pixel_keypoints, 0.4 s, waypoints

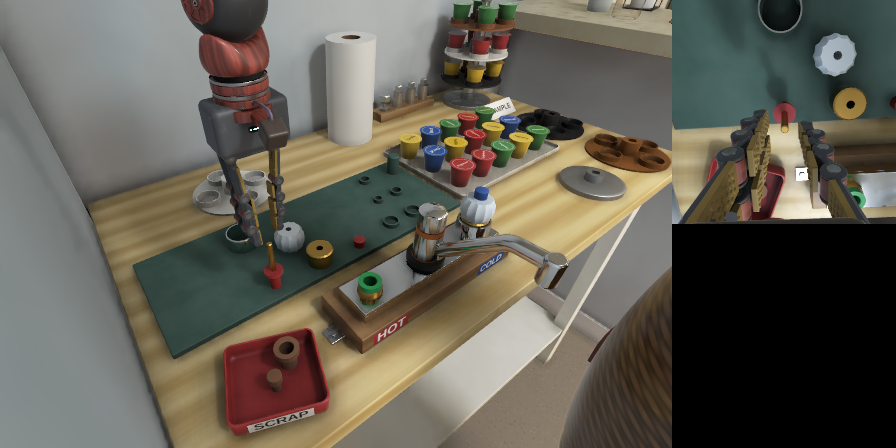R -103 -4 542, 2 78 62, 82 -37 44, 28. Camera 471, -2 -78 -62

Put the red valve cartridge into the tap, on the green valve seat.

R416386505414508505443490505
